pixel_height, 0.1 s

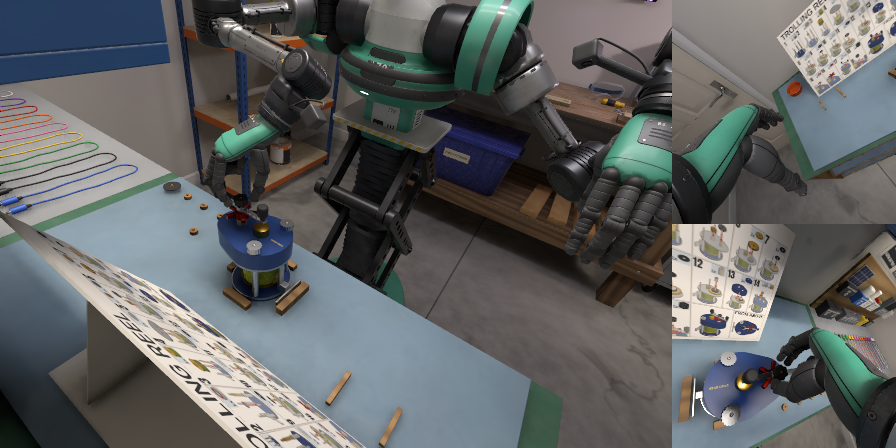R -122 332 489, -2 100 -2, -94 -2 -35, 28, tips 15 25 125, 23 69 126, 7 69 125, -10 40 66, -22 39 60. L 337 219 337, 0 100 0, 56 0 83, 96, tips 15 12 123, 21 -106 124, 4 -106 125, -13 -107 122, -28 -104 102. Base. Camera 525, 8 60 79, 99 -12 0

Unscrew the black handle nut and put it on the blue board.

R240196191502518501489t500506500i500494500m499495500r500500500l500500500 L582223307 B500500500
